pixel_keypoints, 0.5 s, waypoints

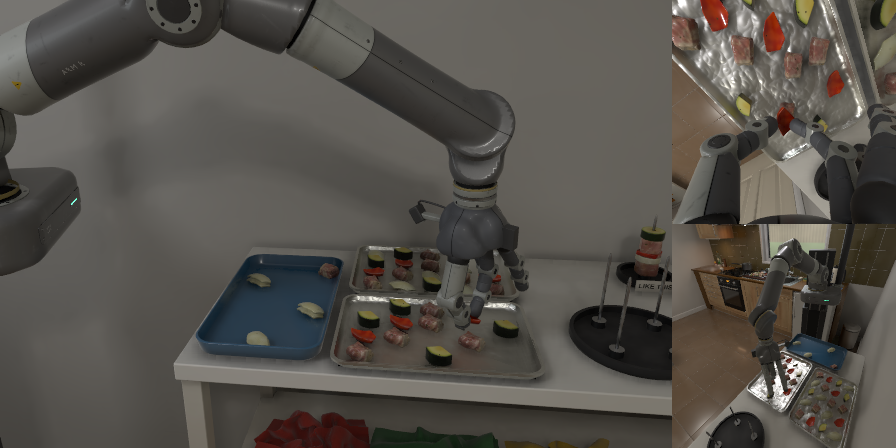R 201 128 852, 6 91 41, 67 -34 66, 15, tips 0 -20 176, 30 112 167, 0 18 178, -30 111 167. Base. Camera 491, -1 -94 -35

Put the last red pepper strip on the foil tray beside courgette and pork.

R676536502667646507675637495t500503499i500500500m500495498r500500500 B500500500
